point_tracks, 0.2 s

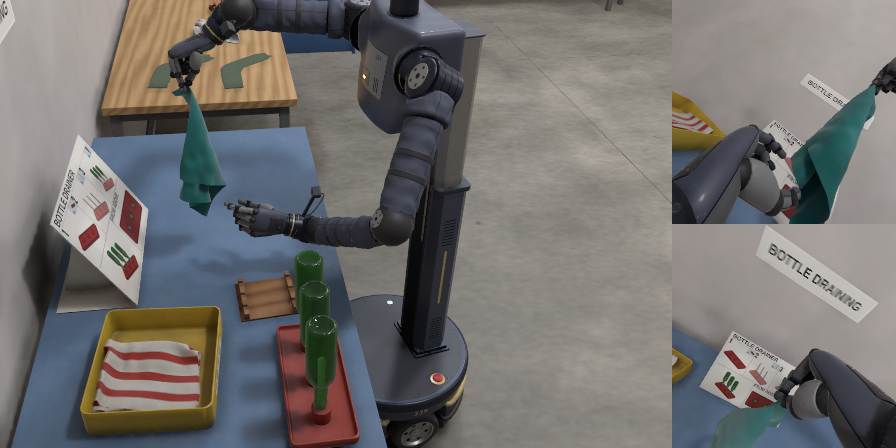R -361 -320 1618, -17 89 43, -97 -8 -22, 0, tips 5 44 123, 18 45 123, 6 45 63, -10 43 56, -22 42 51. L -255 -52 1747, -86 -36 36, 44 -14 89, 28, tips 15 -17 124, 15 -77 125, 6 -44 74, -10 -40 66, -21 -39 59. Base. Camera 1163, 2 -81 -58
0: (186.2, 36.3, 1.566)
1: (186.4, 87.8, 1.620)
2: (177.8, 86.7, 1.615)
3: (0.005, 0.044, 0.123)
4: (0.018, 0.045, 0.123)
5: (0.006, 0.045, 0.063)
6: (-0.010, 0.043, 0.056)
7: (-0.022, 0.042, 0.051)
10: (273.7, 219.9, 1.704)
11: (240.1, 201.7, 1.768)
12: (229.4, 203.9, 1.726)
13: (0.015, -0.017, 0.124)
14: (0.015, -0.077, 0.125)
15: (0.006, -0.044, 0.074)
16: (-0.010, -0.040, 0.066)
17: (-0.021, -0.039, 0.059)
base: (0.000, 0.000, 0.000)

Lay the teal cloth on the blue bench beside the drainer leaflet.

0: (186.2, 36.4, 1.566)
1: (186.4, 87.9, 1.620)
2: (177.8, 86.8, 1.615)
3: (0.015, 0.055, 0.120)
4: (0.019, 0.036, 0.119)
10: (273.6, 222.2, 1.734)
11: (236.7, 201.3, 1.780)
12: (227.8, 207.5, 1.738)
15: (0.006, -0.044, 0.075)
